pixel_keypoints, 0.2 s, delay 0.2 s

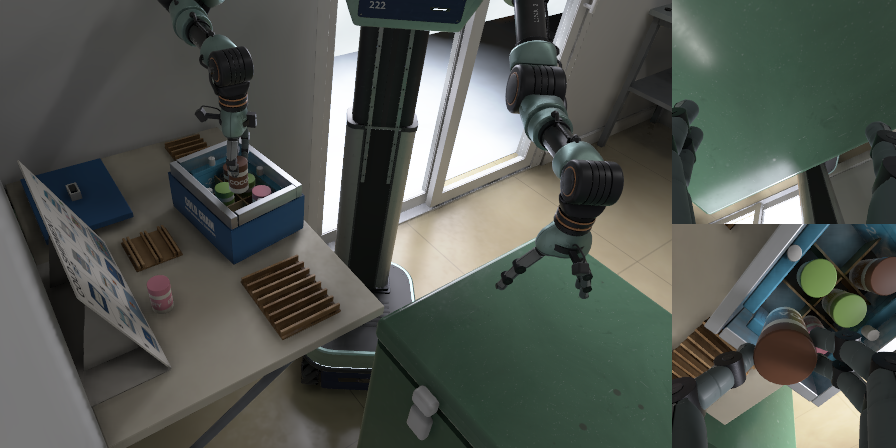R -223 -137 1245, -7 75 66, 5 -66 75, 39, tips 0 -29 145, 12 27 146, -12 28 147. L 377 111 1004, -7 75 66, -100 -6 -4, 126, tips 0 75 145, 12 -74 147, -12 -74 147. Base. Camera 1806, 7 -75 -66

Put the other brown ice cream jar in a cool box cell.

R399366527401441530403423521t500513496i500489497m500489497 L727518500 B500500500
